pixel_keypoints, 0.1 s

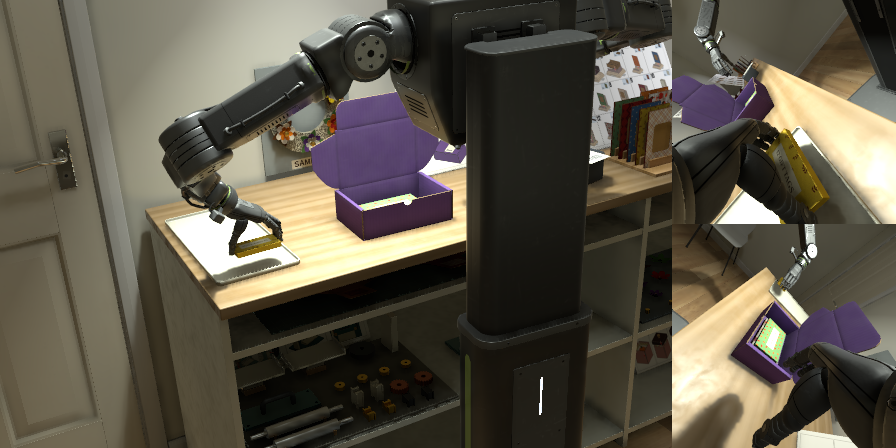R 332 -194 1892, 3 84 55, -98 14 -16, 81, tips 13 -8 104, 18 86 105, 4 87 105, -11 87 102, -23 86 87. L -170 44 1689, 5 85 52, -90 26 -34, 81, tips 13 14 101, 18 -93 101, 4 -93 103, -10 -92 100, -23 -87 86. Base. Camera 1597, -7 -92 -40

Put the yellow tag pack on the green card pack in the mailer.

R642307500t500501500i500501499m500500500r500500500l500500500 L430431511414513512455497509t498488502i500510503m500507501r501504501l500500500 B500500500
